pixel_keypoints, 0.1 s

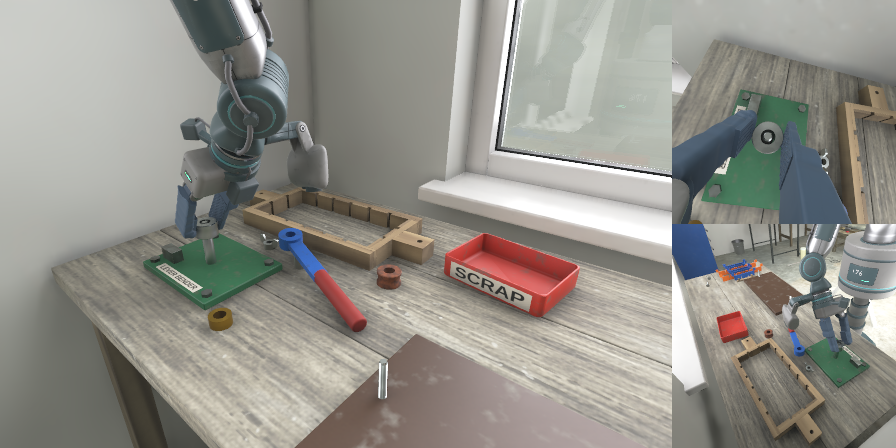R -189 -8 637, -40 55 73, 72 -30 62, 35. Camera 333, -3 -91 -42

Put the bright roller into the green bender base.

R397444519374516534386511500
